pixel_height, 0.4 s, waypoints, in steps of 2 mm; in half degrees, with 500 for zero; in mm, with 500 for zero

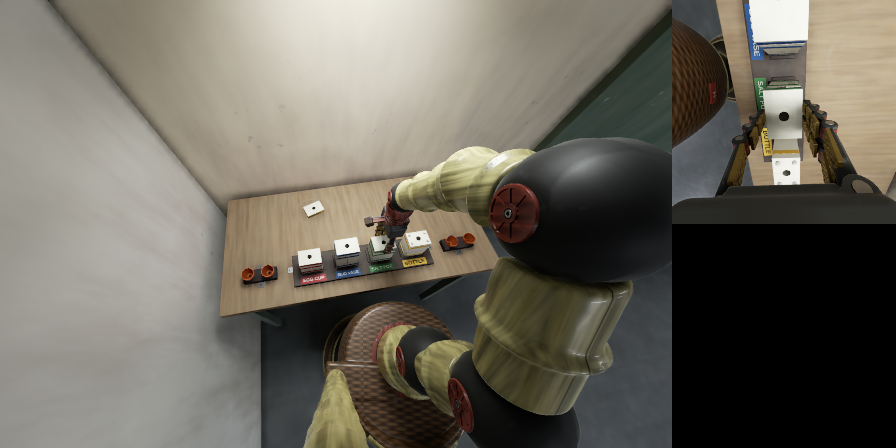R 179 754 350, 0 100 0, -17 0 98, 57. Camera 1723, 0 87 49, 100 0 0

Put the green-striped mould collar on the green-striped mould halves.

R383241480500500500490
